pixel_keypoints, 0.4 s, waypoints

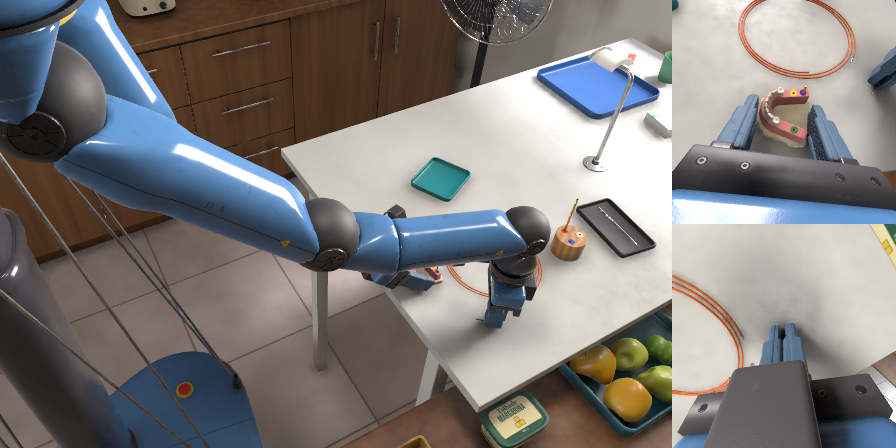R 281 167 1026, -1 70 71, -16 70 -69, 6. L 156 87 1092, 74 26 61, 31 68 -66, 58. Base. Camera 1736, 1 -70 -71

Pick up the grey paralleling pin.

R671571496655629495656643499 L537542496588584500574545493 B500500500
